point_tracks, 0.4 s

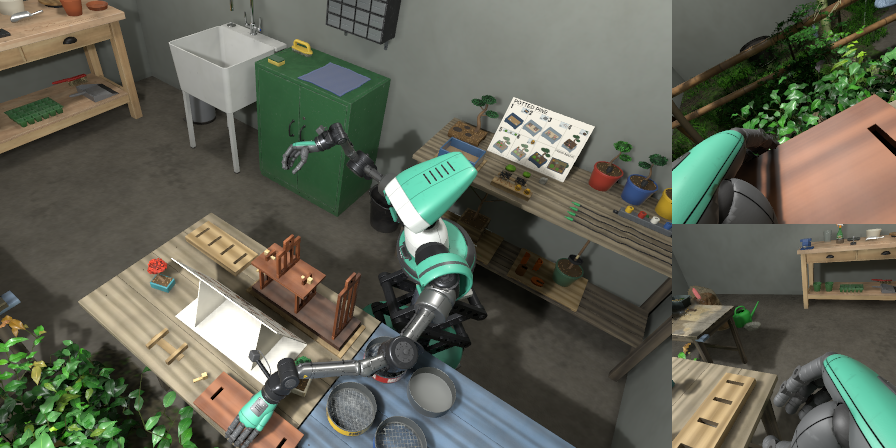R -173 -211 1630, -47 88 8, -81 -46 35, 29, tips 15 25 124, 21 69 125, 4 69 126, -12 70 122, -28 72 109. L -255 551 1225, -28 58 77, 59 -52 61, 96, tips 16 19 119, 21 -112 120, 4 -111 122, -13 -111 119, -33 -110 98. Base. Camera 2112, 9 -72 -69
0: (303.8, 138.6, 1.621)
1: (294.2, 169.8, 1.621)
2: (284.1, 164.3, 1.639)
3: (0.015, 0.025, 0.124)
4: (0.021, 0.069, 0.125)
5: (0.004, 0.069, 0.126)
6: (-0.012, 0.070, 0.122)
7: (-0.028, 0.072, 0.109)
10: (251.0, 406.5, 1.133)
11: (259.6, 401.1, 1.261)
12: (230.2, 433.9, 1.190)
13: (0.016, 0.019, 0.119)
14: (0.021, -0.112, 0.120)
15: (0.004, -0.111, 0.122)
16: (-0.013, -0.111, 0.119)
17: (-0.033, -0.110, 0.098)
base: (0.000, 0.000, 0.000)

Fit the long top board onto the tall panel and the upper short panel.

0: (303.7, 138.6, 1.620)
1: (294.1, 169.9, 1.621)
2: (283.9, 164.4, 1.639)
3: (0.015, 0.024, 0.124)
5: (0.004, 0.070, 0.126)
10: (250.3, 404.3, 1.123)
11: (258.9, 399.2, 1.251)
12: (229.2, 432.0, 1.180)
13: (0.013, 0.002, 0.123)
14: (0.021, -0.103, 0.123)
15: (0.005, -0.103, 0.124)
16: (-0.012, -0.106, 0.121)
17: (-0.034, -0.111, 0.098)
